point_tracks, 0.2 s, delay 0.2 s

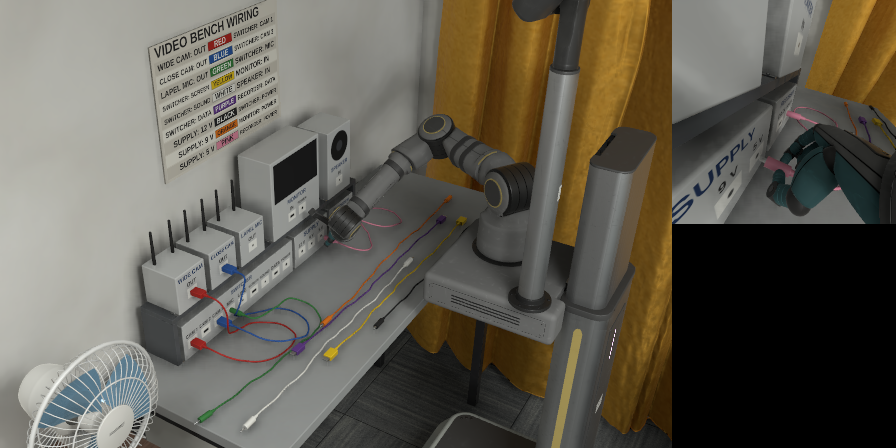R -13 47 2129, -45 56 69, 56 -43 71, 3, tips 15 27 90, 16 47 92, 6 38 52. Base. Camera 1174, 0 -85 -52
0: (351.2, 214.7, 2.046)
1: (327.6, 242.8, 2.121)
2: (332.4, 239.0, 2.137)
3: (0.015, 0.027, 0.090)
4: (0.016, 0.047, 0.092)
5: (0.006, 0.038, 0.052)
base: (0.000, 0.000, 0.000)

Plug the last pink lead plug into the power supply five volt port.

0: (348.4, 213.5, 2.049)
1: (325.7, 241.6, 2.125)
2: (330.0, 238.2, 2.140)
3: (0.016, 0.033, 0.088)
4: (0.016, 0.042, 0.089)
